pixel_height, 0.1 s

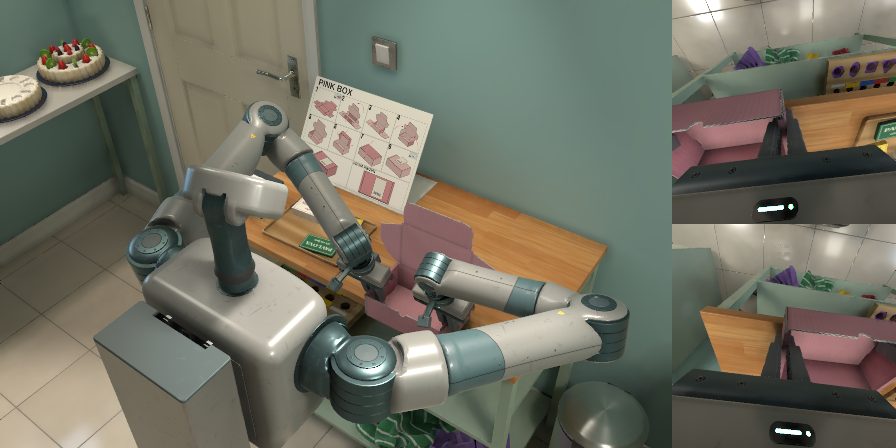R 206 1251 1101, 21 94 26, -79 1 61, 9. L 39 1275 1227, 22 94 26, -79 1 61, 9. Base. Camera 1301, -3 64 77, 100 5 0

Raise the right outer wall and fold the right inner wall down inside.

R450329040500500501496 L376296025501500501491 B500500500
